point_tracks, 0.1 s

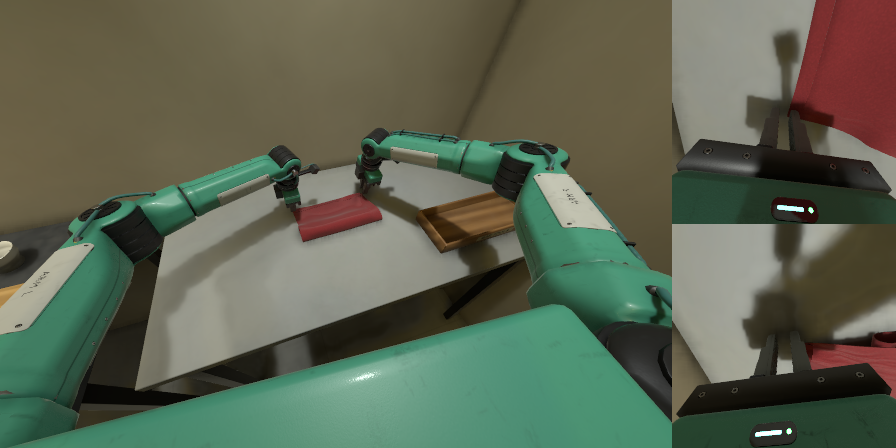R 105 -137 851, -7 50 86, 34 83 -45, 18. L -154 -64 789, -7 49 87, 33 83 -45, 14. Base. Head -13 50. Camera 584, 0 -64 -77
0: (369.2, 164.0, 0.747)
1: (360.8, 183.3, 0.859)
2: (364.7, 190.8, 0.843)
10: (287.2, 182.8, 0.685)
11: (292.4, 208.7, 0.781)
12: (290.0, 201.1, 0.796)
base: (0.000, 0.000, 0.000)
head: (-0.224, 0.871)

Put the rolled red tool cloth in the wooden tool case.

0: (370.8, 159.5, 0.755)
1: (362.5, 180.1, 0.865)
2: (366.5, 187.3, 0.847)
10: (285.2, 176.5, 0.682)
11: (291.0, 204.2, 0.776)
12: (288.7, 196.8, 0.792)
